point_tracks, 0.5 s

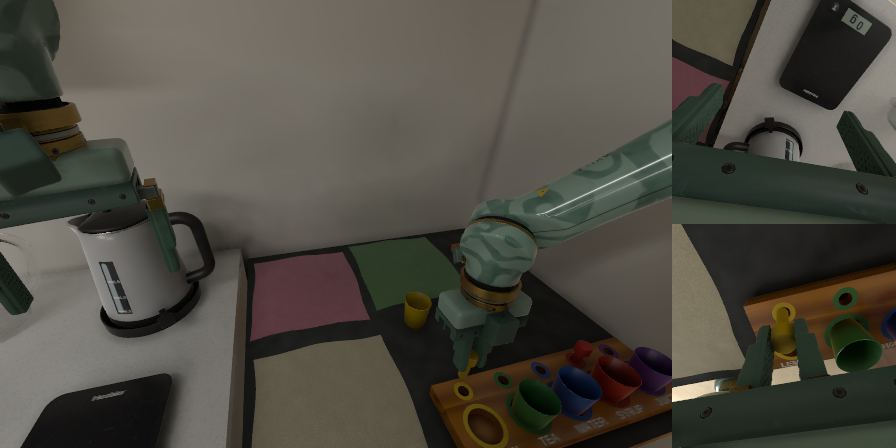R 203 204 431, 2 91 42, 97 -12 20, 21. L -226 50 273, 0 87 50, -88 24 -41, 110. Base. Head -28 30. Camera 1363, 0 -87 -50
0: (484.6, 294.5, 0.380)
1: (456.7, 360.6, 0.427)
2: (480.3, 355.0, 0.435)
10: (33.3, 150.7, 0.213)
11: (8.1, 298.1, 0.246)
12: (174.9, 255.7, 0.300)
base: (0.000, 0.000, 0.000)
head: (-0.488, 0.523)

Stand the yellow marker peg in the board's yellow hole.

0: (486.5, 305.8, 0.376)
1: (459.6, 371.2, 0.423)
2: (480.2, 366.1, 0.430)
10: (33.8, 150.6, 0.213)
11: (8.7, 297.9, 0.247)
12: (175.3, 255.6, 0.300)
